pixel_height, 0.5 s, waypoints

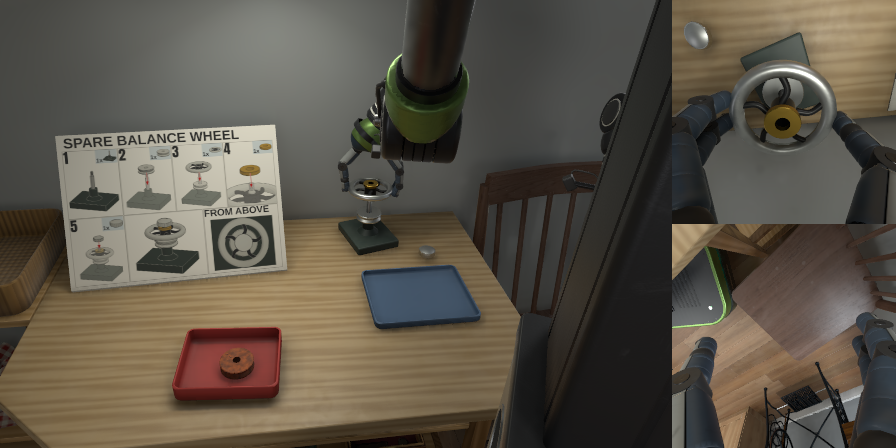R 493 520 770, 0 100 0, 37 0 93, 126, tips 0 -75 146, 12 74 147, -12 74 147. L 83 505 963, 0 100 0, -100 0 8, 89, tips 0 53 145, 12 -54 147, -12 -54 147. Base. Camera 640, 1 53 85, 100 -2 0

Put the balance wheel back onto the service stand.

R594244119500500500500 L368198103500500500485t500465495i500530498m500530498 B500501500
